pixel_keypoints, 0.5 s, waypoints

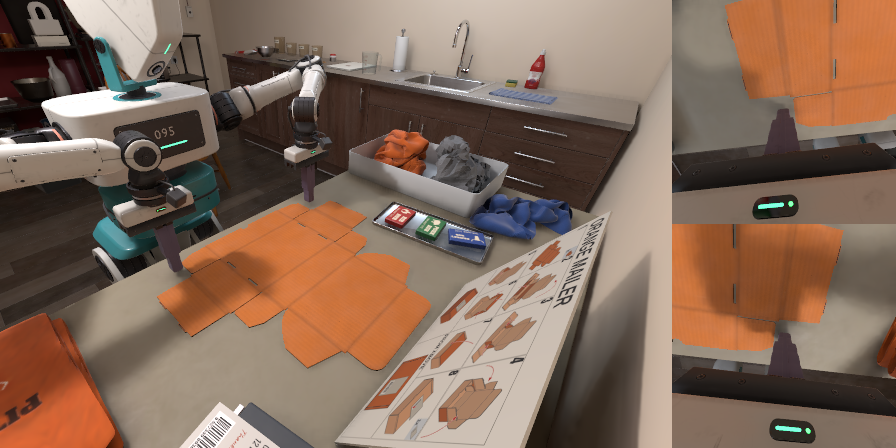R -354 89 678, -4 83 55, -66 40 -64, 0. L -83 -83 939, -2 81 59, -66 43 -62, 0. Base. Camera 495, 2 -82 -57

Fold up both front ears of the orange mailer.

R328501517348563518336572512 L471413511469469507475463513
